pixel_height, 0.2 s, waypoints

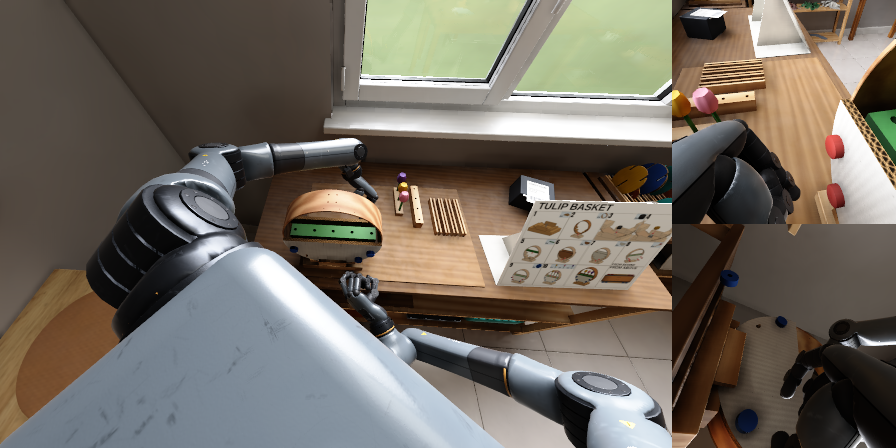R 73 630 231, 13 6 99, -90 -41 14, 19, tips 17 22 107, 26 71 109, 6 44 75, -13 40 67. L 84 631 434, -21 82 -54, -96 -28 -6, 0, tips 24 -44 81, 24 -48 124, 6 -44 75, -13 -40 67. Base. Head 40 58. Camera 735, 0 84 54, 100 0 0

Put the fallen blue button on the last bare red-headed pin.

R360272105500500500499t500500500i500500500m500500500r500500500 L359215104t501500500i500501500m500500500r500500500 B500500527
